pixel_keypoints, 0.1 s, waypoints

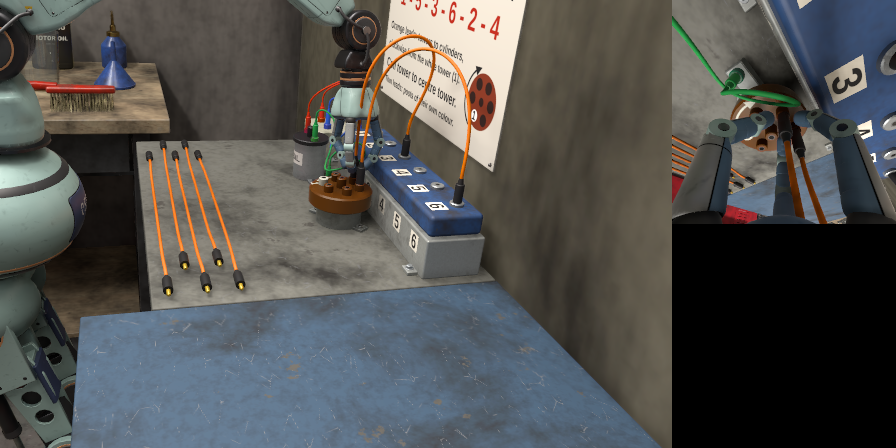R 37 -119 1303, 0 96 29, 73 20 -66, 27, tips 0 -21 147, 19 11 147, -19 11 147. Base. Camera 552, 8 -90 -42

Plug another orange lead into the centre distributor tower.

R517312499509401499524405502t500501500i500500500m501499500 B500500500
